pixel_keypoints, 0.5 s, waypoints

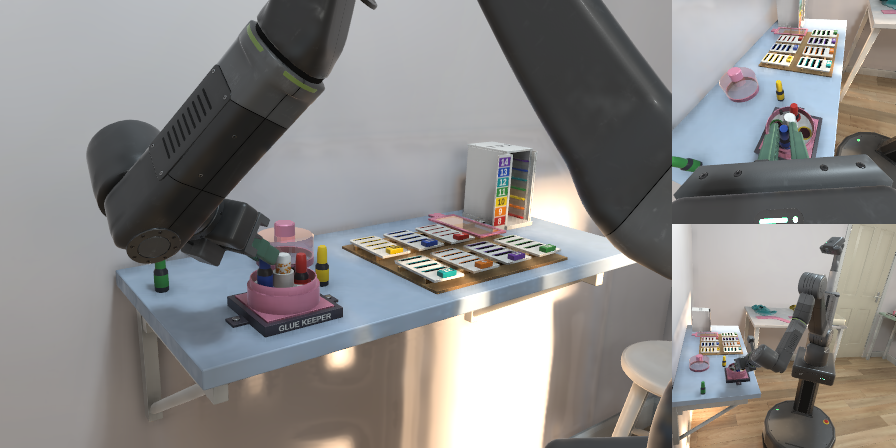R -92 36 771, 46 39 80, 82 16 -55, 14. Camera 333, 1 -96 -27

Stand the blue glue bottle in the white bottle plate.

R366504507420557501432562511
